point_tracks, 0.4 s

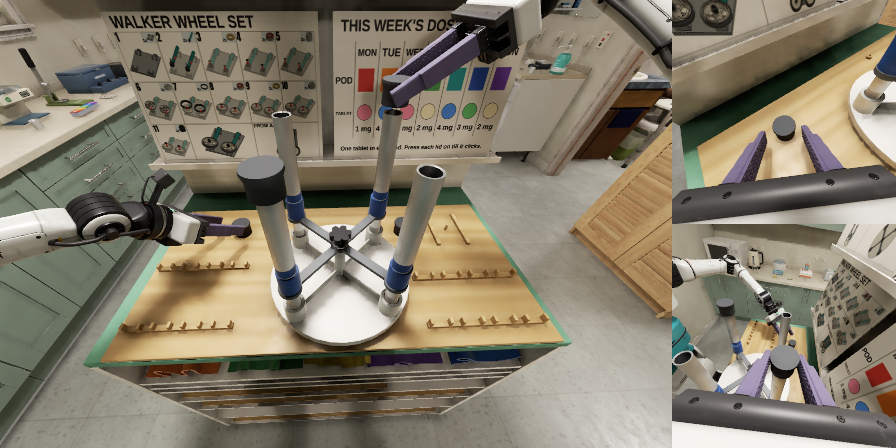R 95 -213 376, -82 44 37, -5 -69 72, 47. L -277 5 608, 33 5 94, 89 31 -33, 64. Base. Head -3 44. Camera 492, 0 -72 -69
0: (473.6, 32.4, 0.331)
1: (400.4, 95.1, 0.352)
2: (390.6, 82.8, 0.400)
10: (183.3, 222.1, 0.494)
11: (239.3, 230.1, 0.594)
12: (214.9, 219.7, 0.621)
base: (0.000, 0.000, 0.000)
head: (-0.048, 0.766)

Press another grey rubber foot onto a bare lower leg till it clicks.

0: (472.2, 34.8, 0.333)
1: (399.0, 96.0, 0.356)
2: (390.4, 85.6, 0.398)
10: (183.1, 222.1, 0.494)
11: (239.1, 230.1, 0.594)
12: (214.7, 219.7, 0.621)
head: (-0.050, 0.763)
